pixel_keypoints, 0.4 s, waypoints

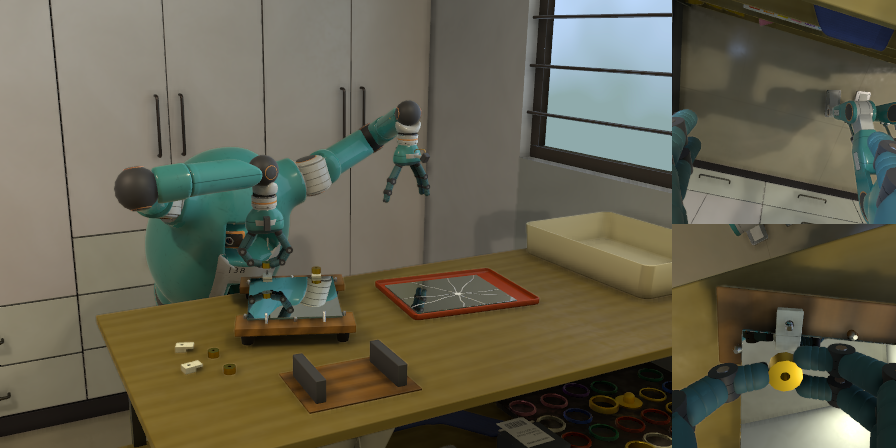R -167 103 1782, 0 97 25, 97 -6 23, 15, tips 0 -18 129, 12 15 131, -12 15 131. L 204 -88 2170, 0 96 26, -79 16 -59, 126, tips 0 75 145, 12 -74 147, -12 -74 147. Base. Camera 640, 0 -97 -26

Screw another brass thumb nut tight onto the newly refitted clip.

R430495505427567506436567505t500505498i500495497m500494497 L570393500550459500586449500 B500500500
